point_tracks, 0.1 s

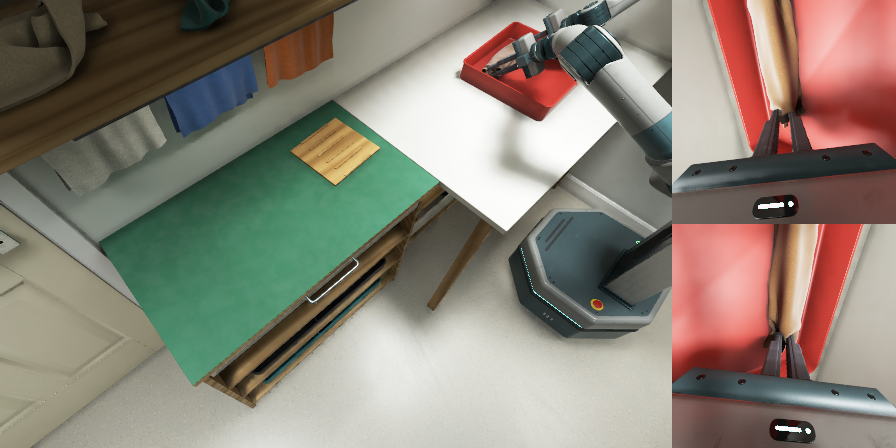R 717 -681 1434, -45 -4 89, -52 -80 -30, 9. L 576 -562 1364, -46 -3 89, 53 80 30, 18. Base. Camera 903, 0 -52 -85
0: (551.9, 32.9, 1.327)
1: (523.0, 49.4, 1.438)
2: (520.2, 42.3, 1.430)
10: (522.3, 57.3, 1.257)
11: (494.8, 74.1, 1.369)
12: (490.6, 64.6, 1.358)
base: (0.000, 0.000, 0.000)

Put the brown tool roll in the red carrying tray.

0: (551.7, 33.3, 1.324)
1: (523.3, 51.1, 1.437)
2: (519.4, 41.5, 1.425)
10: (523.3, 56.7, 1.258)
11: (495.6, 73.4, 1.370)
12: (491.5, 63.9, 1.359)
